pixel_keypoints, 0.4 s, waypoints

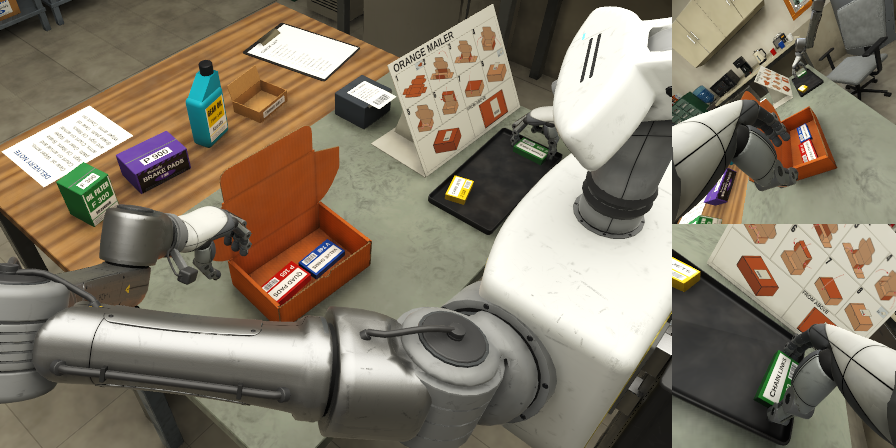R 516 -198 1643, 1 69 73, -73 -49 47, 80, tips 11 3 134, 25 99 135, 7 99 135, -11 44 62. L -185 62 1068, 11 57 81, -57 70 -42, 44, tips 14 -21 134, 25 -81 135, 6 -81 135, -11 -81 131. Base. Camera 1087, -1 -69 -73

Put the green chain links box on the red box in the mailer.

R709310480713378482684357479t500517500i500493500m500491499r500502499 L372492500377575499405532501t500500500r500500501 B500500500
